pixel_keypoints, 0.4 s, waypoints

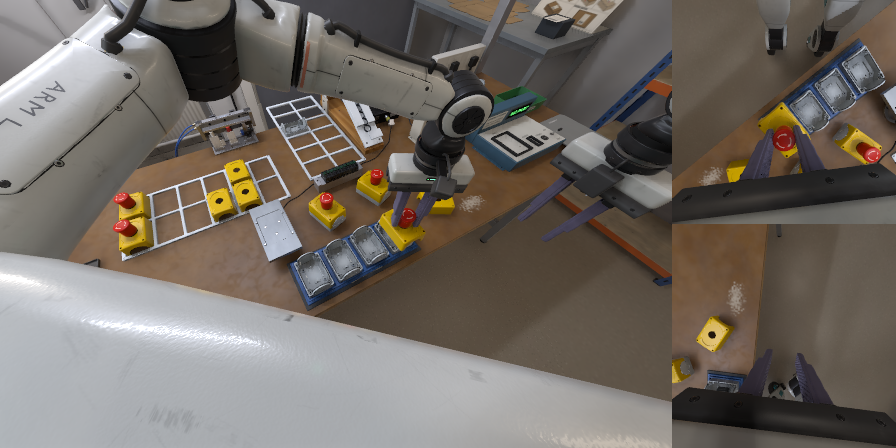R 406 1 450, -1 54 84, 47 74 -48, 43. L 156 -9 501, 0 55 84, -100 -3 2, 35. Base. Head 13 57. Camera 547, 0 -54 -84

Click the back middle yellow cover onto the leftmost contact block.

R758437501 L580431549555486539574487539 B500500500
